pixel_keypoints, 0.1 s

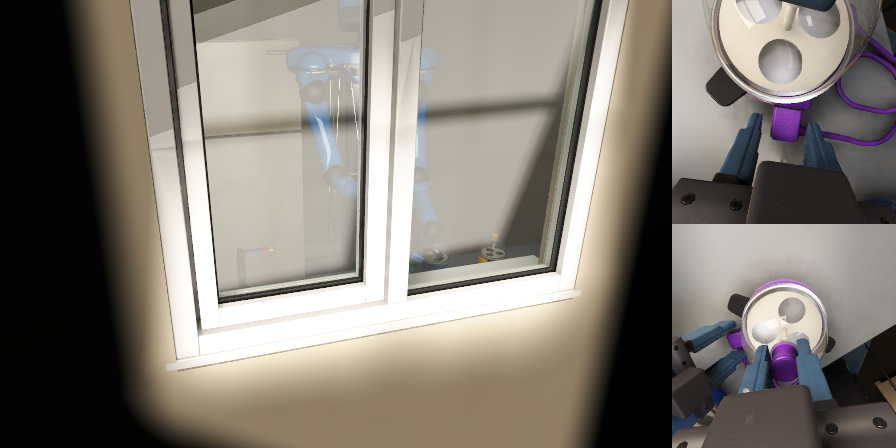R 190 113 2220, 0 92 38, -98 -7 17, 26. L 280 200 2258, -41 79 46, 18 -42 89, 43. Base. Camera 1094, 0 -92 -39

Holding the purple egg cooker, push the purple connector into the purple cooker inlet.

R547500501549541502544541500 L584533496570561499569575493 B500500500
